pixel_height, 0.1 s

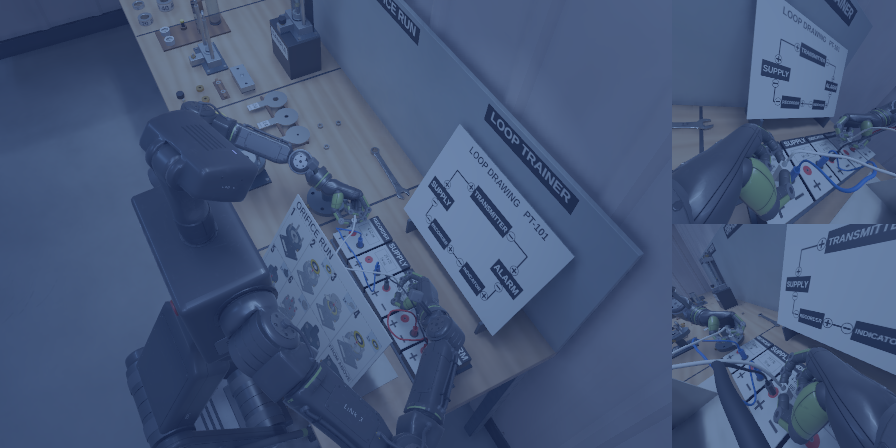R 143 1207 629, -65 67 37, 52 3 86, 1, tips 17 35 106, 24 57 107, 7 46 62, -10 43 55, -22 42 51. L 45 1201 821, 20 52 -83, -97 0 -23, 1, tips 17 -35 106, 19 -57 107, 7 -45 62, -11 -43 55, -22 -42 51. Base. Camera 1294, 0 82 57, 100 1 0

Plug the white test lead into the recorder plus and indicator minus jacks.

R394291086500500500499t502511494i497489492m500500500r500499500l501500500 L353226092500500500499t501488494i502512493m500500500r500500500l501500500 B500500500
